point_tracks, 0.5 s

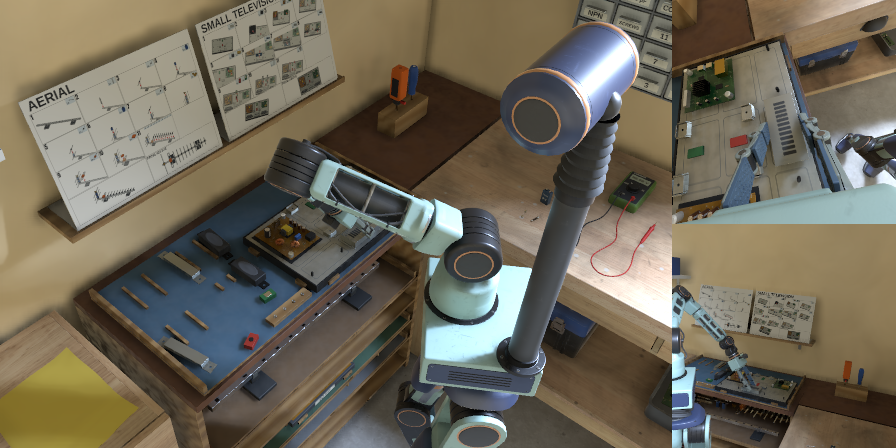R 63 6 1808, 37 31 88, 75 46 -48, 51. Base. Camera 1299, 1 -74 -68
0: (342.6, 210.7, 1.703)
1: (348.5, 219.4, 1.825)
2: (368.8, 231.5, 1.791)
base: (0.000, 0.000, 0.000)

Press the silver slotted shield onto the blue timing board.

0: (342.6, 213.5, 1.709)
1: (349.7, 222.7, 1.829)
2: (367.3, 233.3, 1.800)
